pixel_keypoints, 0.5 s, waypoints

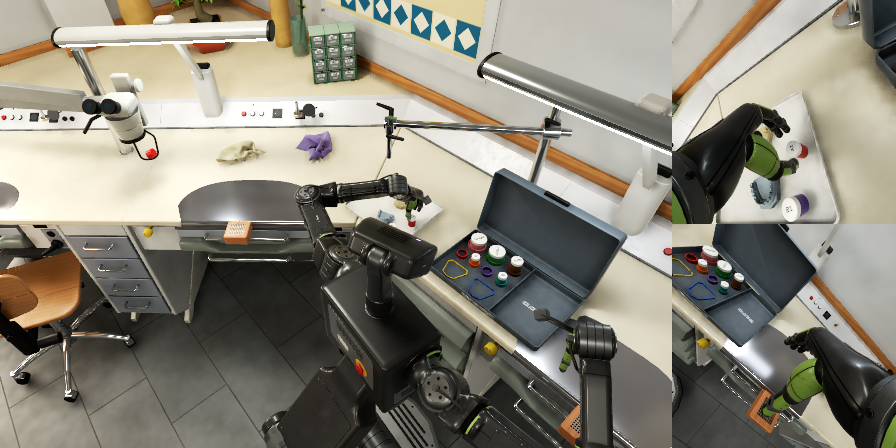R 555 291 1052, 6 70 71, 63 -58 52, 96, tips 15 -12 123, 21 106 124, 4 106 125, -13 107 122, -28 104 102. L 283 -42 1649, 6 70 71, -58 60 -55, 43, tips 15 -18 124, 24 -76 125, 7 -76 125, -10 -40 66, -21 -39 60. Base. Camera 1235, -6 -70 -71

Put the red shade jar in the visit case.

R752642500725711500742658500 L578450506572492508579480504t500496500i500502500m499501500r500499499l500500500 B500500500
